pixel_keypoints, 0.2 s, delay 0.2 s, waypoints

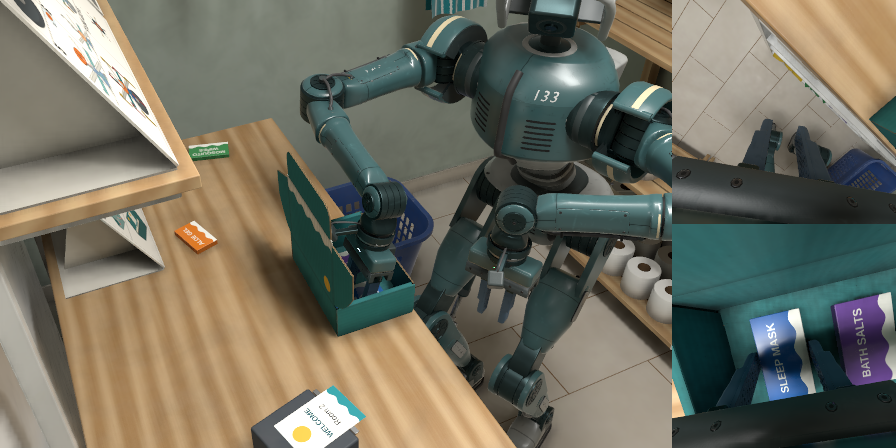R 40 129 1353, -21 81 55, -40 -58 71, 59. L 268 146 1236, -5 80 59, -80 -38 46, 28. Base. Camera 1840, -2 -77 -64

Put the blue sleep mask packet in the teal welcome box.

R535527501530627498511579504 L668545500 B500500500
